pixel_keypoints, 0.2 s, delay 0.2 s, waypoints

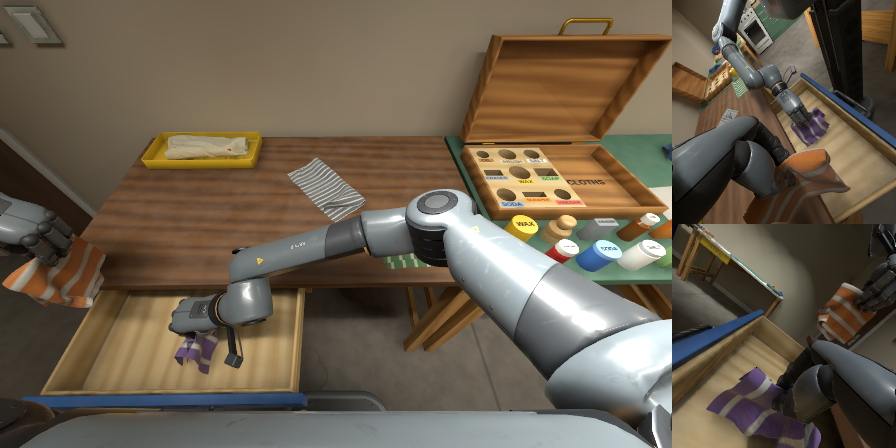R -312 240 572, -31 57 76, -95 -23 -22, 0, tips 16 34 124, 24 50 125, 6 51 125, -13 49 121. L -503 57 450, -17 60 78, -98 -9 -15, 0, tips 16 -35 124, 24 -51 124, 6 -50 125, -13 -48 121. Base. Head 0 52. Camera 1414, 0 -62 -79

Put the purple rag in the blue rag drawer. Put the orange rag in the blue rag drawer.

R363637513374662512367660515t505532486i499481491m500490495r501499499 L153483500207547500220548500t504470487i499515493m500511494r500501500 B500500500 E501500
